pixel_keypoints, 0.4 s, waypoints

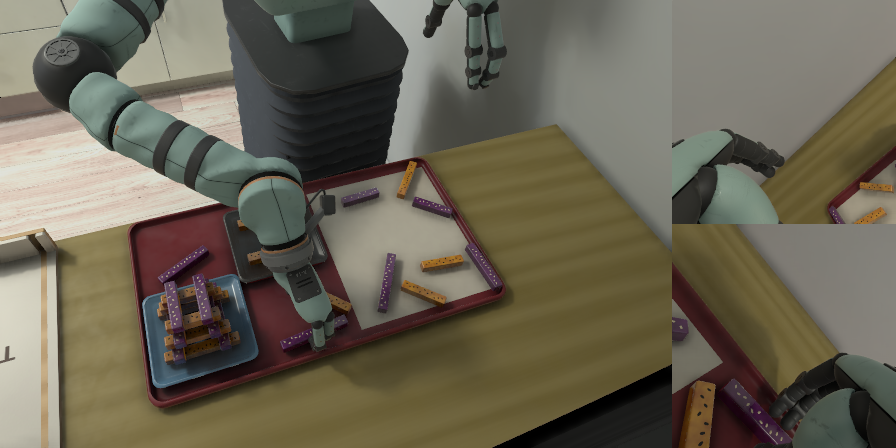R -31 139 666, -5 60 80, 44 73 -52, 22, tips 13 22 104, 18 57 106, 3 57 105. L 129 -189 536, -5 59 80, -42 -74 52, 81, tips 13 10 103, 18 -89 104, 3 -89 105. Camera 1497, 5 -59 -80

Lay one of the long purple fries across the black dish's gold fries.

R476582512469628510481666511t500501500i500500500m500499500 L647105499592207499642283499
